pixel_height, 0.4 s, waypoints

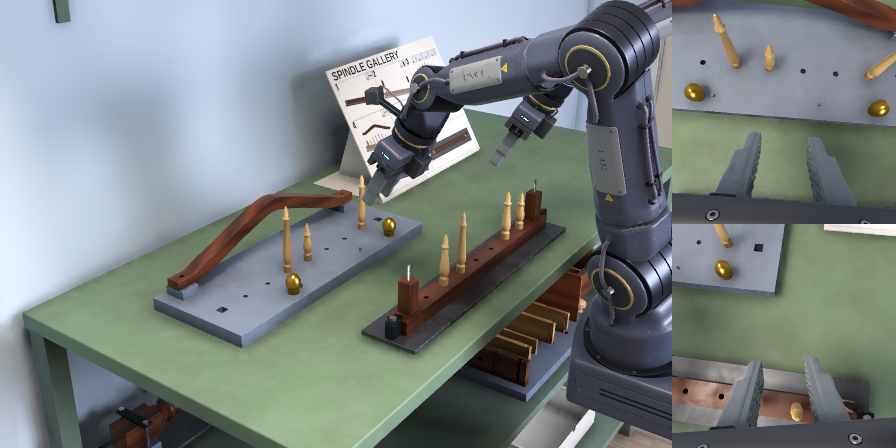R 296 546 1494, -45 87 21, 43 0 90, 33. L 64 548 1324, -39 87 30, 61 0 79, 37. Base. Camera 725, 0 42 91, 100 1 0

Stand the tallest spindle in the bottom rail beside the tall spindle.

R485135189500500500500 L284199158500500501500 B500500500
